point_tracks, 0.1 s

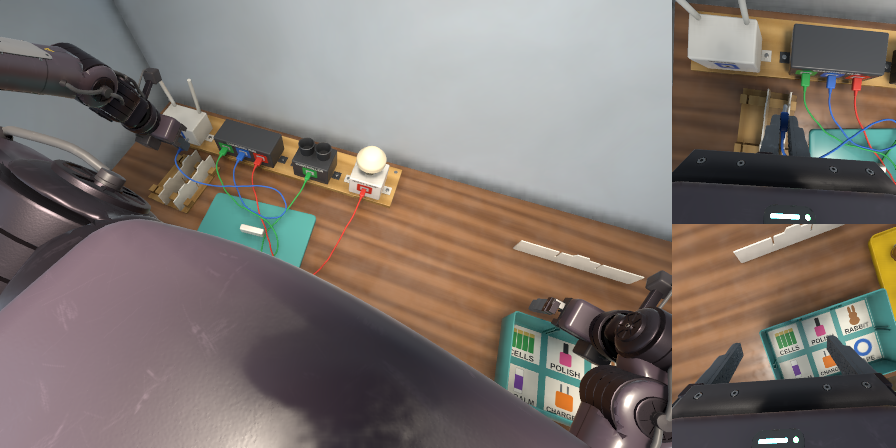R 401 174 563, 19 19 96, 83 50 -26, 110. L -369 -190 785, 12 15 98, 94 31 -16, 10. Base. Head 34 62. Camera 747, 0 -47 -88
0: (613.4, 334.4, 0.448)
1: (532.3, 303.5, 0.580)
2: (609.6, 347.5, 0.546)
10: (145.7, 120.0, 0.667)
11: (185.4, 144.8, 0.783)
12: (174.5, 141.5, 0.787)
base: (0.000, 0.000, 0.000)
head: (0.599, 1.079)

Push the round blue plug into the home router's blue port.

0: (612.8, 333.8, 0.448)
1: (531.9, 303.0, 0.581)
2: (609.2, 347.0, 0.546)
10: (145.4, 119.9, 0.669)
11: (183.6, 144.1, 0.785)
12: (176.4, 141.9, 0.788)
base: (-0.009, 0.040, 0.000)
head: (0.597, 1.079)
